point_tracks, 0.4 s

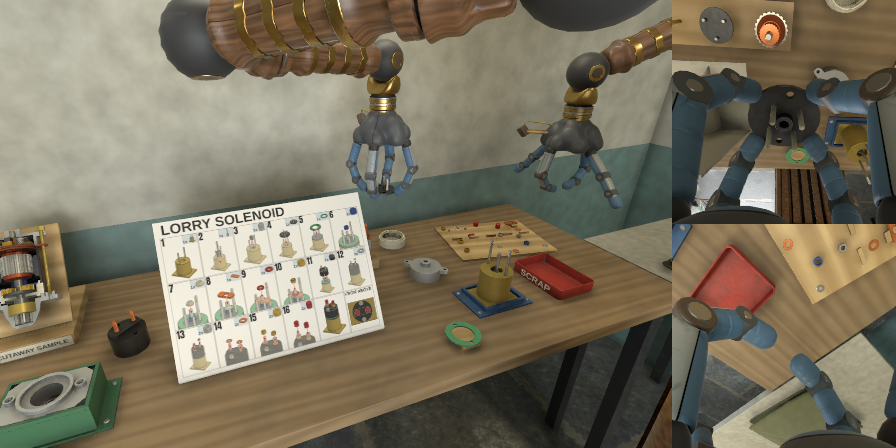R 573 -88 984, 3 90 43, 94 -17 30, 26, tips 0 -23 163, 144 0 159, 0 22 163, -146 0 158. L 108 -92 932, 2 90 43, 39 -40 83, 64, tips 0 41 178, 41 0 178, 0 -43 179, -43 0 179. Base. Camera 569, -3 -90 -43
0: (569.2, 142.4, 0.932)
1: (551.4, 190.1, 0.977)
2: (565.0, 187.5, 0.990)
3: (0.000, -0.023, 0.163)
4: (0.144, 0.000, 0.159)
5: (0.000, 0.022, 0.163)
6: (-0.146, 0.000, 0.158)
10: (380.8, 135.8, 0.881)
11: (384.4, 179.7, 0.967)
12: (374.0, 190.9, 0.898)
13: (0.000, 0.041, 0.178)
14: (0.041, 0.000, 0.178)
15: (0.000, -0.043, 0.179)
16: (-0.043, 0.000, 0.179)
base: (0.000, 0.000, 0.000)

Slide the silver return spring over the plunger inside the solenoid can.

0: (569.4, 142.5, 0.932)
1: (551.5, 190.2, 0.977)
2: (565.2, 187.6, 0.990)
4: (0.146, 0.000, 0.158)
5: (0.000, 0.023, 0.163)
6: (-0.145, 0.000, 0.158)
10: (432.5, 128.8, 0.850)
11: (430.1, 175.6, 0.931)
12: (426.0, 185.1, 0.872)
13: (-0.001, 0.026, 0.171)
14: (0.021, 0.001, 0.171)
15: (-0.002, -0.021, 0.170)
16: (-0.020, -0.001, 0.170)
